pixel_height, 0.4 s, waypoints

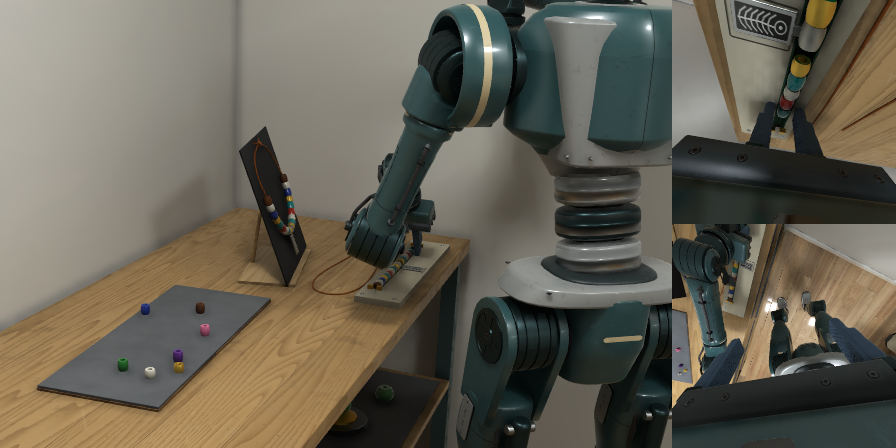R 299 240 1621, 0 100 0, 97 0 24, 110. L 172 574 1790, 16 89 42, -94 0 35, 25. Base. Camera 601, 1 28 96, 100 -4 0

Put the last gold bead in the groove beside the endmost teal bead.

L392236067492497500506 B500500500
